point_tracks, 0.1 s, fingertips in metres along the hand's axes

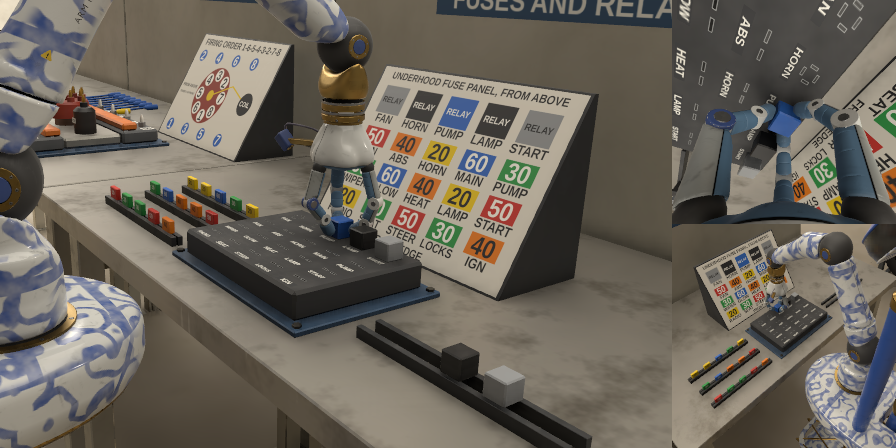R 6 2 1069, -2 95 30, 80 -16 57, 25, tips 0 -19 144, 19 10 144, -19 10 144. Base. Camera 1258, 3 -96 -29
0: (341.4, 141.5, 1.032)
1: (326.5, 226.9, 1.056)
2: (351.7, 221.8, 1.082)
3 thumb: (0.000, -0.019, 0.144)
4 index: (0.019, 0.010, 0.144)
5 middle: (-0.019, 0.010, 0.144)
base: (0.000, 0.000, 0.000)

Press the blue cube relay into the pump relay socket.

0: (342.0, 146.5, 1.035)
1: (331.0, 230.8, 1.063)
2: (348.0, 227.3, 1.080)
3 thumb: (0.000, 0.001, 0.134)
4 index: (-0.009, -0.005, 0.127)
5 middle: (0.008, -0.005, 0.127)
